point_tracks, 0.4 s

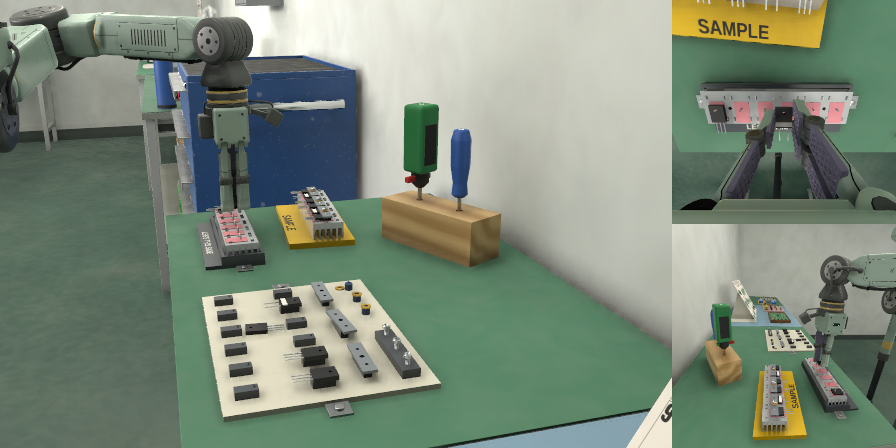R -165 -44 1099, 2 95 30, 25 28 -93, 19. Base. Camera 1130, -1 -95 -30
0: (228.0, 122.1, 1.063)
1: (231.8, 193.1, 1.117)
2: (234.5, 199.1, 1.081)
base: (0.000, 0.000, 0.000)

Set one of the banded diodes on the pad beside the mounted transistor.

0: (220.2, 124.1, 1.119)
1: (224.2, 192.1, 1.170)
2: (226.1, 196.8, 1.141)
